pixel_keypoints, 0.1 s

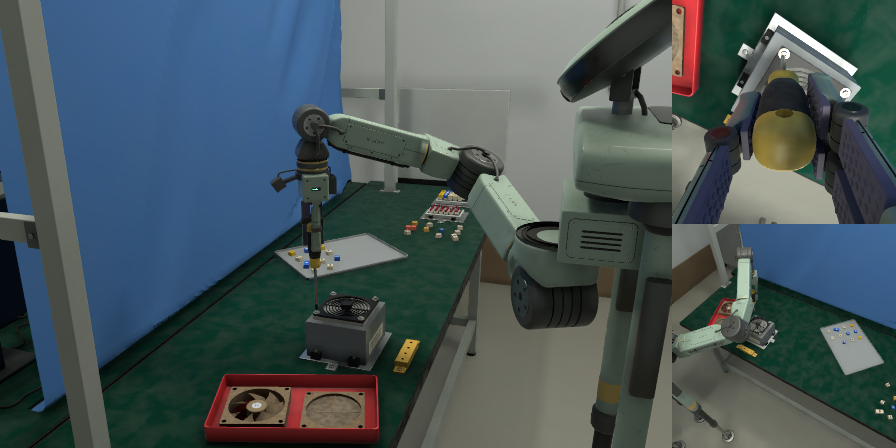R -45 33 1308, 2 95 31, -19 -30 93, 30. Base. Camera 712, -2 -95 -31

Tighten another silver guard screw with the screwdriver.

R476439500484525506472518494 B500500500
